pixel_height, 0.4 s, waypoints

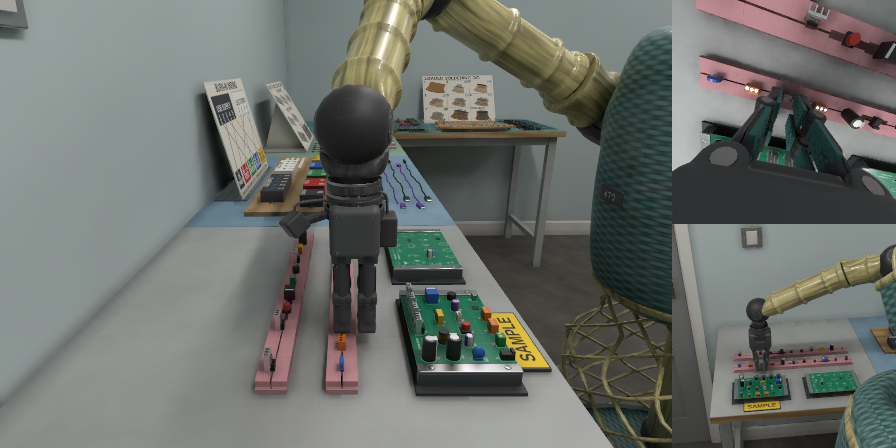R 19 292 513, 0 100 0, 3 0 100, 17. Camera 327, 0 32 95, 100 1 0

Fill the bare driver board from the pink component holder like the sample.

R353312035500500500483
